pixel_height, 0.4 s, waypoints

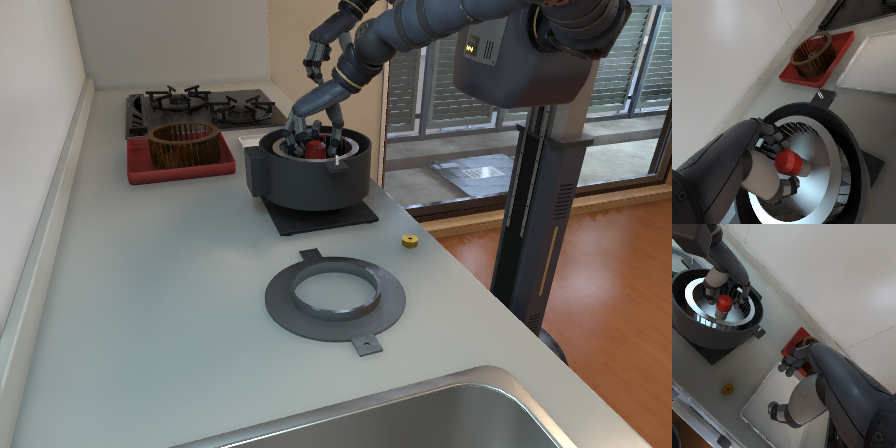R -8 249 1163, 0 100 0, -85 0 -52, 46, tips 15 16 124, 24 77 125, 7 77 125, -10 40 66, -22 39 60. L -32 329 918, 1 100 0, 99 -1 -11, 42, tips 15 -18 124, 24 -75 125, 6 -76 125, -10 -40 66, -21 -39 59. Base. Camera 454, 1 47 88, 100 -2 0

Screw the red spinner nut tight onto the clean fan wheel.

R330075206500500500501t500500500i500500500m500500500r500500500l501500499 L314147127500402501499t500500500i500500500m500500500r500500500l500500501 B500500500
